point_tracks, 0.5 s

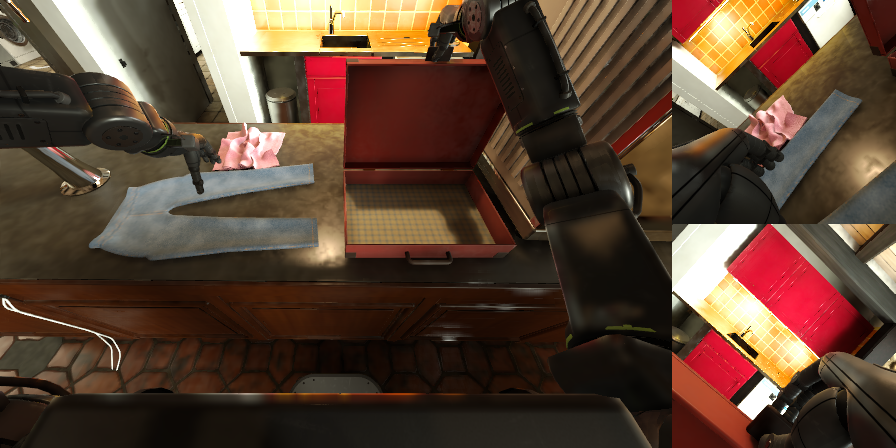R 234 -409 526, 0 11 99, 1 -99 11, 17, tips 13 22 105, 18 52 105, 3 52 105, -11 52 102, -23 54 91. L -277 -110 487, 0 62 79, 0 79 -62, 81, tips 13 10 103, 18 -89 104, 3 -90 105, -11 -90 102, -24 -88 86. Base. Head 0 52. Camera 551, 0 -61 -79
0: (463.7, -9.7, 0.407)
1: (434.8, 55.9, 0.524)
2: (434.1, 41.5, 0.528)
3: (0.013, 0.022, 0.105)
4: (0.018, 0.052, 0.105)
5: (0.003, 0.052, 0.105)
6: (-0.011, 0.052, 0.102)
7: (-0.023, 0.054, 0.091)
10: (176.6, 118.2, 0.392)
11: (198.7, 188.6, 0.456)
12: (215.1, 158.4, 0.518)
13: (0.013, 0.010, 0.103)
14: (0.018, -0.089, 0.104)
15: (0.003, -0.090, 0.105)
16: (-0.011, -0.090, 0.102)
17: (-0.024, -0.088, 0.086)
base: (0.000, 0.000, 0.000)
head: (0.001, 0.906)

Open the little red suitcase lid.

0: (460.3, -8.0, 0.420)
1: (433.2, 56.6, 0.536)
2: (432.5, 42.6, 0.541)
3: (0.010, 0.022, 0.105)
5: (0.003, 0.051, 0.104)
10: (176.9, 118.2, 0.393)
11: (198.9, 188.6, 0.456)
12: (215.3, 158.4, 0.518)
